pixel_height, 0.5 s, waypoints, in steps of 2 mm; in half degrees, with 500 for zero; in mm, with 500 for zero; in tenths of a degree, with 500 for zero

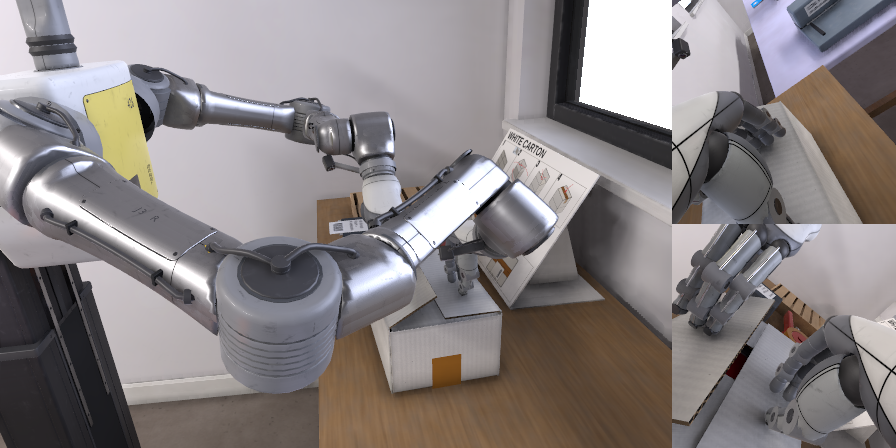R 170 420 723, -2 97 26, -11 -26 96, 14, tips 16 36 134, 25 66 135, 7 66 135, -11 67 131. L 44 404 789, 0 100 -2, -10 2 100, 104, tips 9 10 133, 25 -112 135, 6 -113 135, -9 -115 130. Base. Camera 1365, -3 38 92, 100 9 0

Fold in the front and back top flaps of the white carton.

R459283470500500501508t499492501i500500500m500500500r500501500 L384271468502499500499t500500500i500500500m500500500r498503501 B500500500
